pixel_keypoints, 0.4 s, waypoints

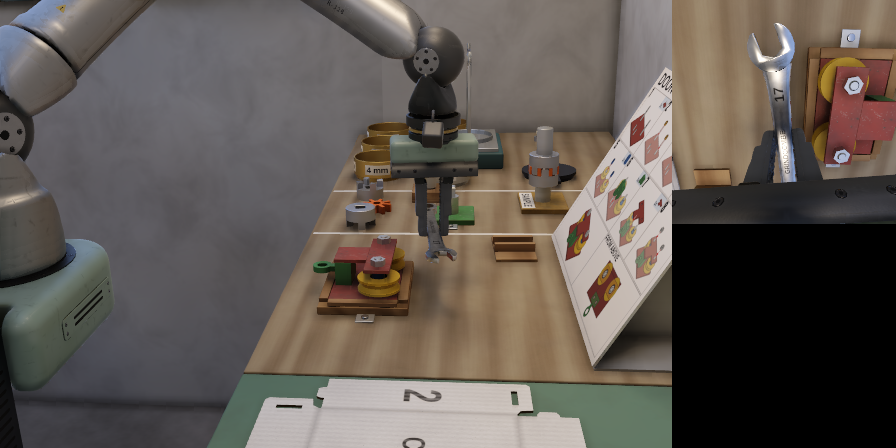R 130 2 1115, 4 95 32, -100 2 4, 17. Camera 459, -4 -95 -32

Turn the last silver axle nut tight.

R626439481632570480618569482
